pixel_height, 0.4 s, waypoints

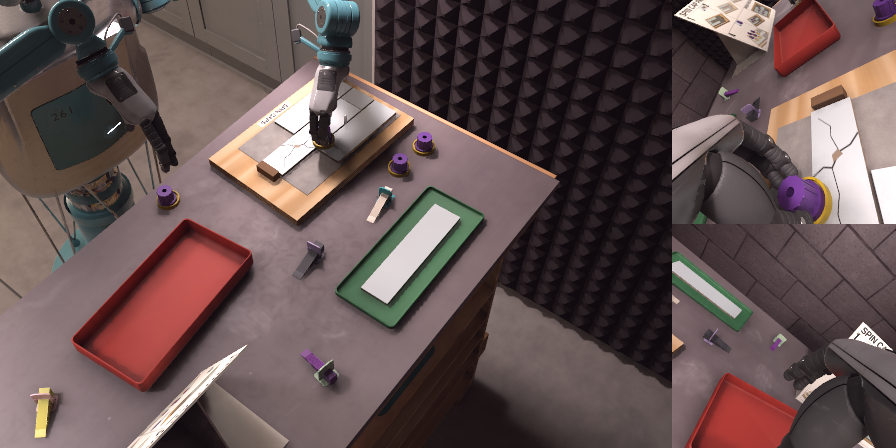R -339 880 866, 0 100 0, 69 0 -73, 96, tips 15 -12 123, 21 106 124, 4 106 125. L -60 1066 1075, 1 100 1, 19 -1 98, 31, tips 15 -24 124, 24 -70 125, 6 -70 125. Base. Camera 1130, -3 79 62, 100 3 0

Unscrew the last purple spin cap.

R148142250 L323129064500595501501t501500500i500500500m500500500 B500500500
